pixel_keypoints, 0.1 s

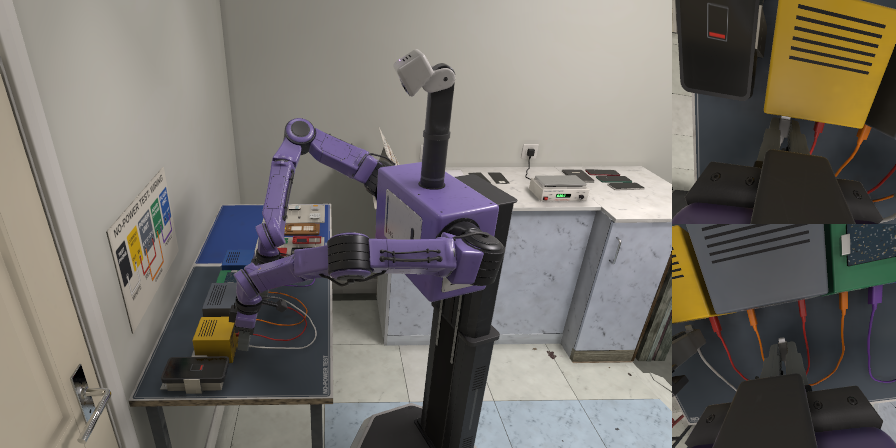R -219 213 1433, -17 88 45, -2 -46 89, 11. L -252 327 1312, -18 87 46, -1 -47 88, 15. Base. Camera 944, 0 -89 -46

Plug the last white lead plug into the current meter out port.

R431554500426607503427601497 L410624500407671495406679505 B500500500
